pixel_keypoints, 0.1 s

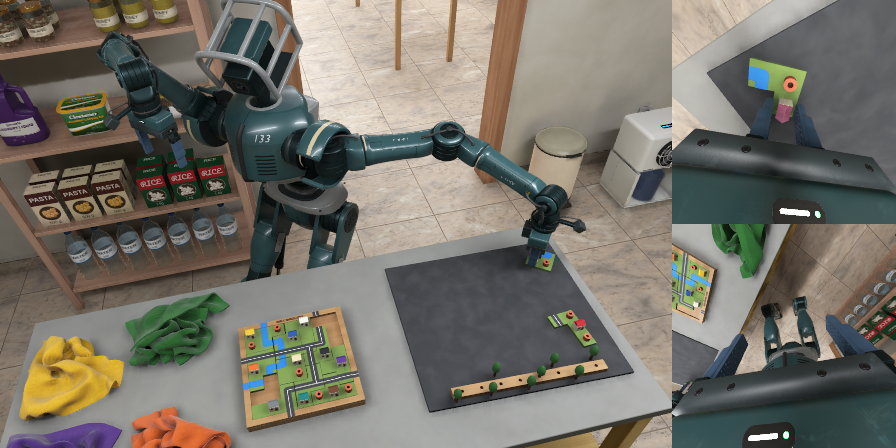R -412 -166 1216, 8 72 69, -83 -34 45, 110. L 542 91 1384, 7 72 69, -47 64 -61, 29. Base. Camera 1090, -8 -72 -69

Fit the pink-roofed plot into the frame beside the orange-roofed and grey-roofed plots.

L705501499694551506696544493 B500500500
